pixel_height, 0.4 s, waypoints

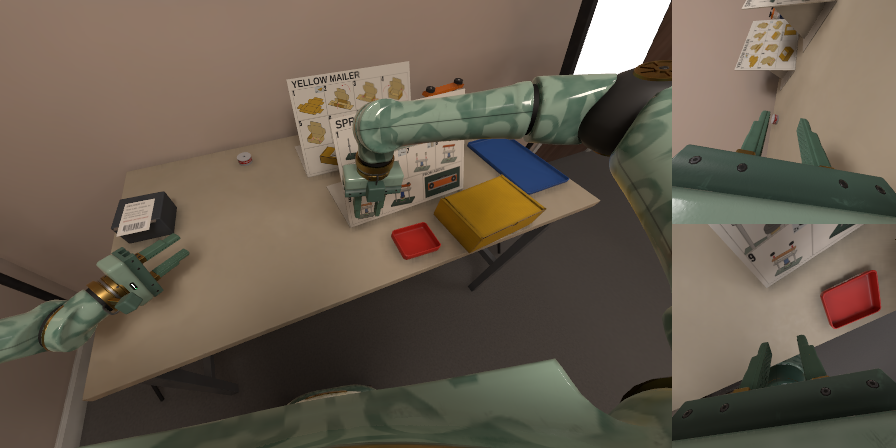R 71 426 361, 1 100 0, 99 -1 10, 35. L -354 465 289, 50 18 85, 5 97 -23, 37. Base. Head -9 53. Camera 586, 0 80 60, 100 0 0

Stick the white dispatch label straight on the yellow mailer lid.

R366210160 L120244107494494499500 B500500500
